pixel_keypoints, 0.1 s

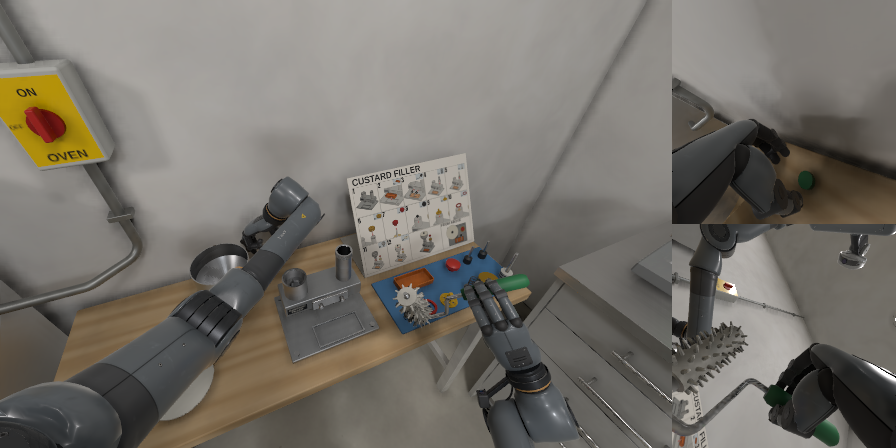R 264 131 534, -14 -74 66, -48 -53 -70, 19, tips 17 25 124, 25 60 125, 6 60 124, -14 60 121. L -204 70 818, 4 82 58, 98 8 -19, 50, tips 17 -14 124, 27 -80 125, 6 -80 125, -13 -40 67. Base. Camera 670, 0 -77 -64

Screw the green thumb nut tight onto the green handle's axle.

R672701499638605489637598508t505534487i499483494m500490495r500495498 L421488507440540507418537507t500500500i500500500m500501500r500500500 B500500500
